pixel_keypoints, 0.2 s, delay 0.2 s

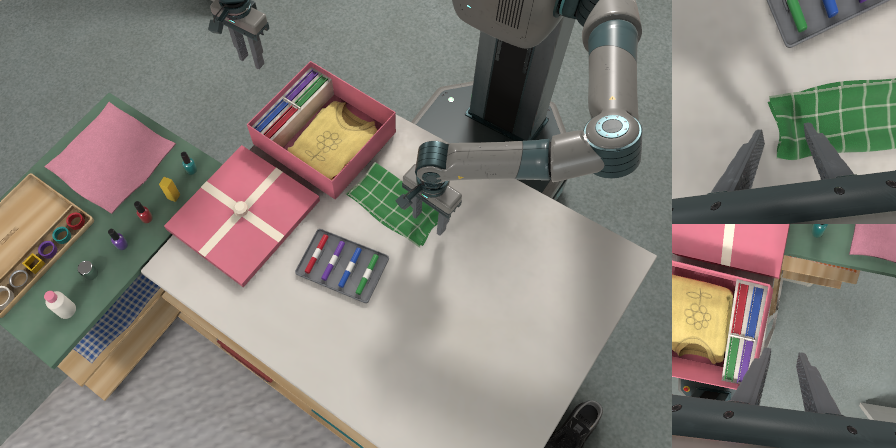R -207 -405 1723, 8 45 89, -82 -48 32, 39. L 220 -8 1662, 8 46 89, -75 -56 35, 60. Base. Camera 1527, -8 -45 -89

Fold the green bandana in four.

R405201500 L588463511573486509598511512 B500500500
